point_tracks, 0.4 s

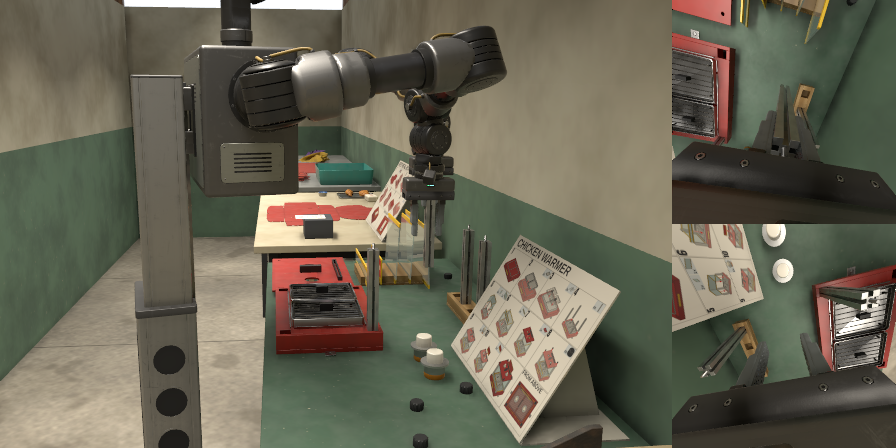R 208 14 1429, -1 98 19, -100 1 -10, 45. L 253 -60 1674, 0 98 20, 100 -2 10, 24. Base. Camera 566, 0 -98 -20
0: (427.7, 177.2, 1.406)
1: (439.3, 229.2, 1.432)
2: (411.6, 229.4, 1.426)
10: (430.3, 155.9, 1.650)
11: (437.1, 200.4, 1.677)
12: (421.1, 200.8, 1.672)
base: (0.000, 0.000, 0.000)

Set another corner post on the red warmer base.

0: (432.0, 180.8, 1.410)
1: (444.0, 232.3, 1.436)
2: (416.4, 232.8, 1.430)
10: (393.0, 160.5, 1.665)
11: (395.7, 204.7, 1.689)
12: (388.3, 204.8, 1.687)
